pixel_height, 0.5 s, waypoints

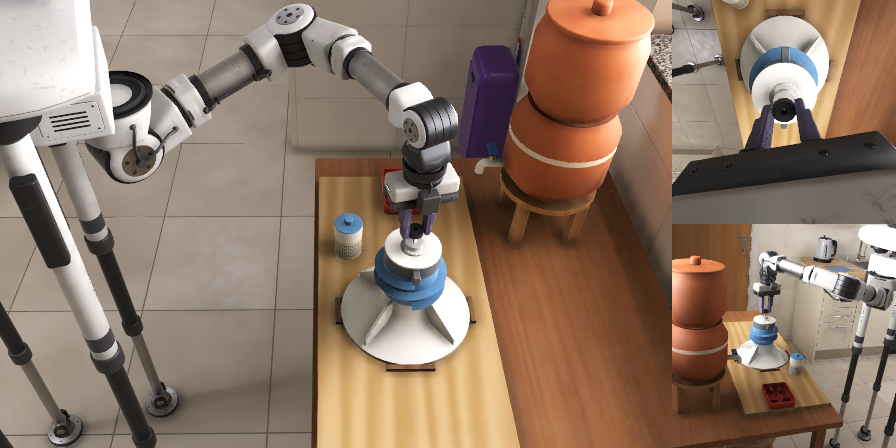R 140 823 795, 0 100 0, 97 0 26, 29. Camera 1078, 0 72 70, 100 -1 0

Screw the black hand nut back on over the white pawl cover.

R414232243500500500491
